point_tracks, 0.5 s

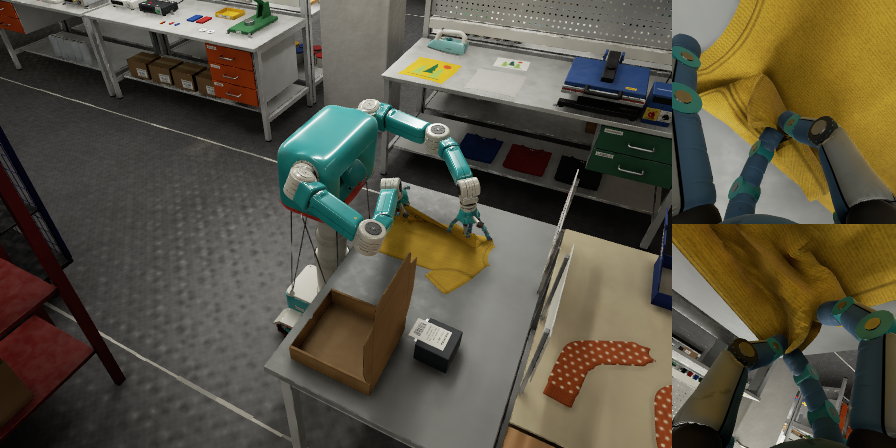R 270 -81 1984, 31 26 91, -87 -30 38, 0, tips 0 -4 123, 40 0 123, 0 9 123, -75 0 122. L 505 39 1845, 16 78 60, -48 59 -65, 0, tips 0 3 124, 77 0 122, 0 -10 124, -75 0 122. Base. Camera 2131, -3 -75 -66
0: (395.0, 194.0, 1.874)
1: (403.0, 204.0, 1.980)
2: (398.5, 202.6, 1.988)
3: (0.000, -0.004, 0.123)
4: (0.040, 0.000, 0.123)
5: (0.000, 0.009, 0.123)
6: (-0.075, 0.000, 0.122)
10: (467.3, 207.9, 1.773)
11: (466.5, 234.7, 1.838)
12: (468.1, 231.6, 1.851)
13: (0.000, 0.003, 0.124)
14: (0.077, 0.000, 0.122)
15: (0.000, -0.010, 0.124)
16: (-0.075, 0.000, 0.122)
base: (0.000, 0.000, 0.000)

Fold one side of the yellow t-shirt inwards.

0: (395.8, 195.3, 1.889)
1: (405.6, 199.4, 1.996)
2: (401.2, 198.0, 2.003)
3: (0.000, 0.027, 0.092)
5: (0.000, -0.032, 0.079)
10: (471.9, 199.6, 1.779)
11: (469.7, 226.4, 1.846)
12: (471.2, 223.3, 1.859)
13: (0.000, -0.030, 0.092)
14: (0.077, 0.000, 0.121)
15: (0.000, 0.033, 0.077)
16: (-0.076, 0.000, 0.122)
base: (0.000, 0.000, -0.001)
